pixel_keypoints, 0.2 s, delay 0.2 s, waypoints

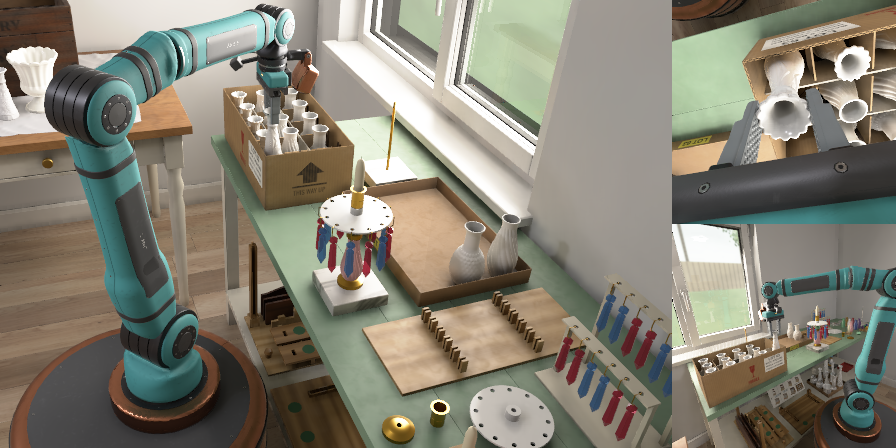R -158 -269 1689, -6 83 55, -36 -53 77, 41. Base. Camera 962, 6 -83 -55

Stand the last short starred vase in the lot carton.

R437323533439395534433382529 B501501500
